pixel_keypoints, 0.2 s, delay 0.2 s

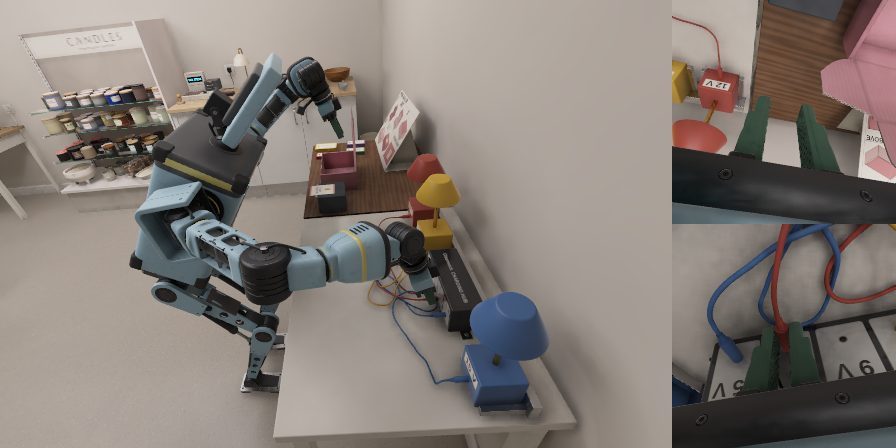R 245 189 821, 44 74 51, -1 -56 83, 11. L 14 -320 1116, 44 73 53, -1 -58 81, 26. Base. Camera 1484, -9 -81 -57

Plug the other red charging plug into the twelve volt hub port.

R582561501598611506596602495 L488316500503360500503367500 B500500500
